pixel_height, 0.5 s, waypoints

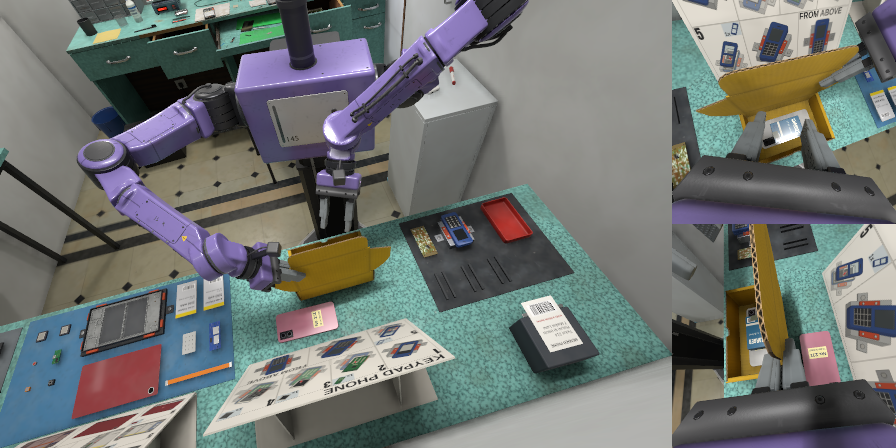R -157 659 316, 62 77 16, 25 0 -97, 6. L -59 599 413, -15 81 -57, -98 -3 22, 48. Base. Camera 821, -8 82 57, 100 10 0

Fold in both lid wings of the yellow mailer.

R297273162500501500494 L376224293496547501500 B500500500
